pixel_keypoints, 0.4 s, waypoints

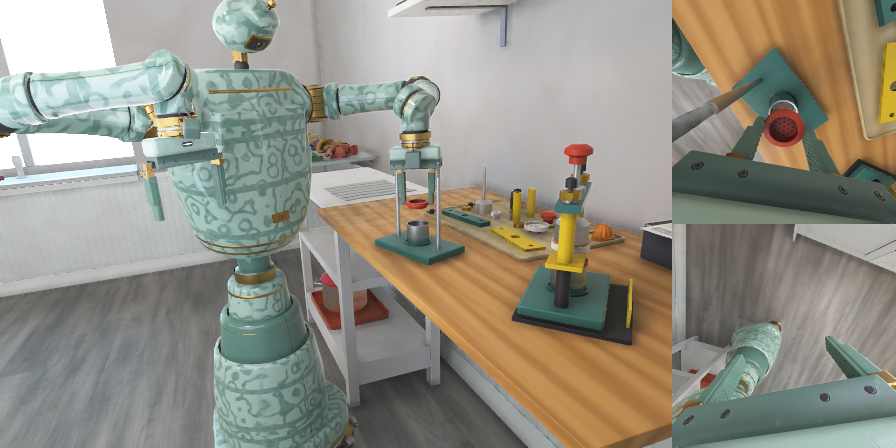R -254 -33 752, 8 96 28, -68 26 -69, 110. L 188 -58 988, 8 96 27, 94 2 -35, 53. Base. Camera 1241, -7 -96 -28

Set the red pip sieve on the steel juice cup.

R343367500 L578407511595483512566483510 B500500500
